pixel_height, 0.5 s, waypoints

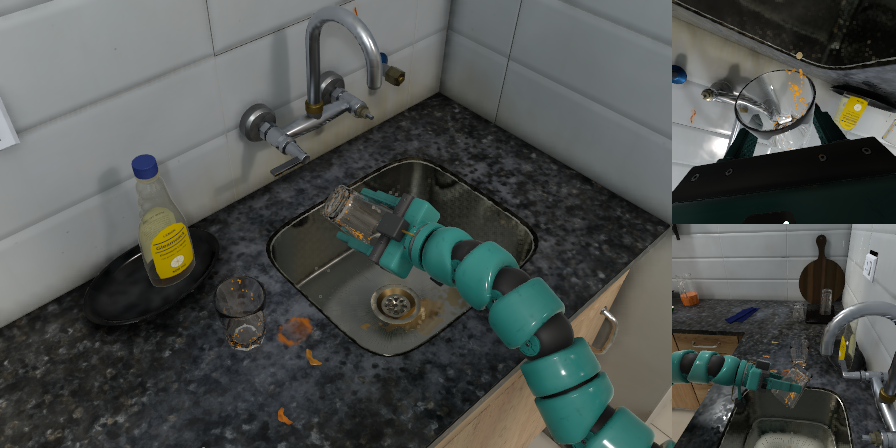R 36 694 707, -68 25 68, -49 54 -69, 67. Camera 806, 0 71 71, 100 0 0

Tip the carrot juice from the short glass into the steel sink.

R357215114500500504490
